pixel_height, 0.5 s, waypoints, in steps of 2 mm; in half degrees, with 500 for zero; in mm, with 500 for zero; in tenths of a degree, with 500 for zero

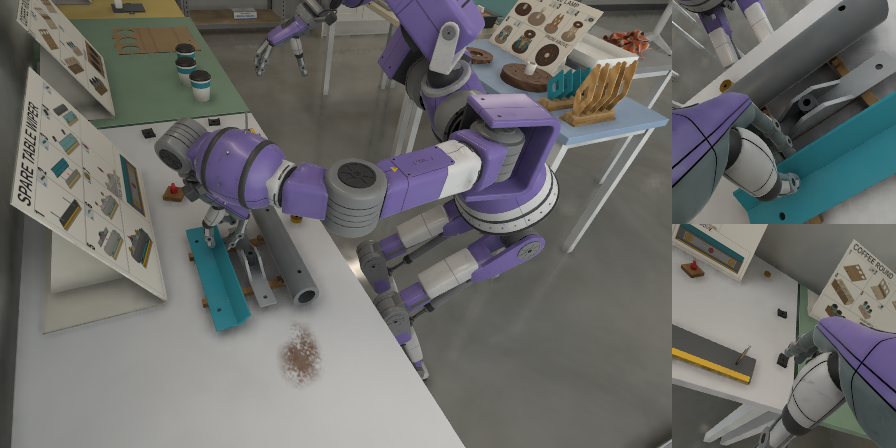R -89 471 1120, 0 100 0, -98 0 -21, 96, tips 15 -12 123, 21 106 124, 4 106 125, -13 107 122. L -160 615 615, -27 95 -13, -86 -30 -41, 13, tips 15 -32 124, 24 -60 126, 6 -61 125, -10 -40 66. Base. Camera 1428, 8 66 75, 99 -11 0

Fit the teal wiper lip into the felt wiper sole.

R281071478 L220242405500500500487t500498500i500506499m500510500r500500500
